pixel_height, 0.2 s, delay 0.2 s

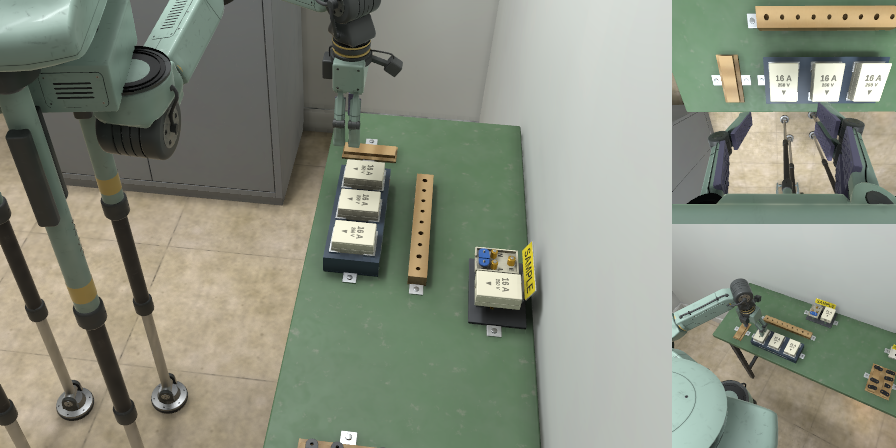R 29 828 1110, 0 100 0, -14 0 -99, 80. Base. Camera 993, 0 70 72, 100 -1 0

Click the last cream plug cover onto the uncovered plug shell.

done
